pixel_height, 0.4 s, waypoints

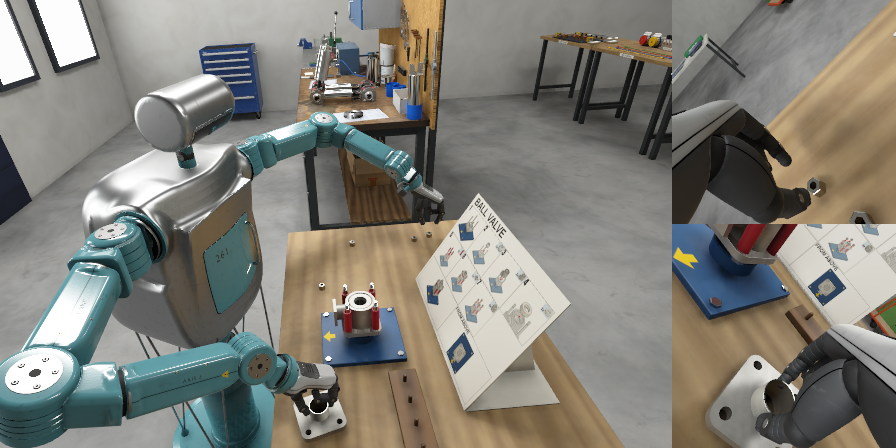R -72 707 507, 0 100 0, 95 0 33, 19, tips 16 23 124, 16 71 125, 6 43 66. L 271 680 1153, 0 100 0, -100 0 0, 16, tips 15 -25 124, 15 -69 125, 6 -43 74. Base. Camera 740, -3 51 86, 100 5 0

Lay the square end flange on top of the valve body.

R317398053501498501485t501517496i502484496m500500499 L429220061500499500501t500500500i500500500m501500500 B500501500
